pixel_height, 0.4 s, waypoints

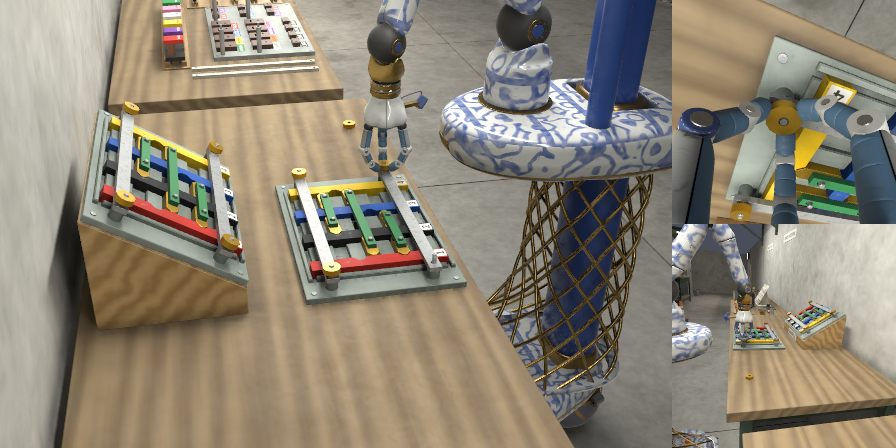R 97 728 1492, 1 100 -1, 2 -1 -100, 22, tips 0 -20 147, 17 10 145, -15 10 146. Base. Camera 784, 0 51 86, 100 0 0

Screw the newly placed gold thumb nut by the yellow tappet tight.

R384161057501611499485t500517492i484490491m518486488 B500500500
